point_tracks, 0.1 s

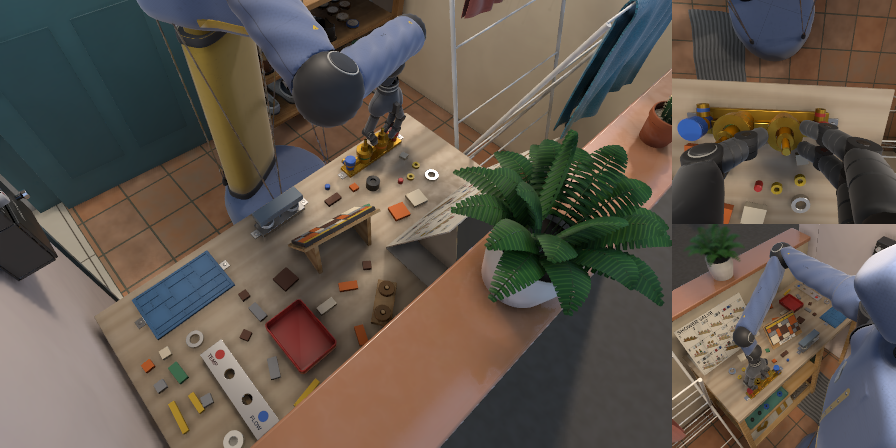R 143 -279 1305, 1 53 85, 76 -55 34, 39, tips 0 -32 177, 15 30 178, -15 29 178. Base. Camera 1009, 1 -55 -84
0: (384.3, 103.8, 1.203)
1: (373.8, 138.1, 1.295)
2: (387.4, 129.1, 1.315)
3: (0.000, -0.032, 0.177)
4: (0.015, 0.030, 0.178)
5: (-0.015, 0.029, 0.178)
base: (0.000, 0.000, 0.000)

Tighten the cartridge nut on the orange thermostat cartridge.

0: (383.7, 103.9, 1.206)
1: (373.9, 135.4, 1.304)
2: (387.1, 132.4, 1.310)
3: (0.000, -0.027, 0.176)
4: (0.015, 0.028, 0.178)
5: (-0.015, 0.027, 0.178)
